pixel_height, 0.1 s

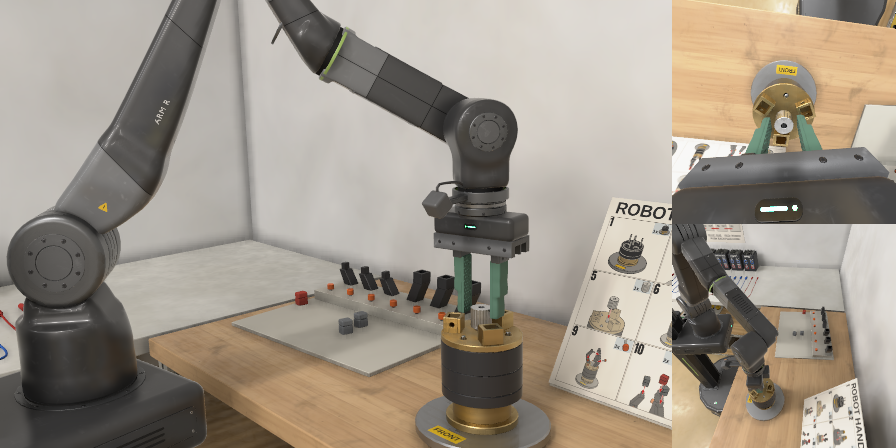R 173 295 922, 0 100 0, -75 0 66, 36. Base. Camera 466, -1 19 98, 100 4 0

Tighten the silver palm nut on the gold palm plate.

R480304171500445500500 B500500500
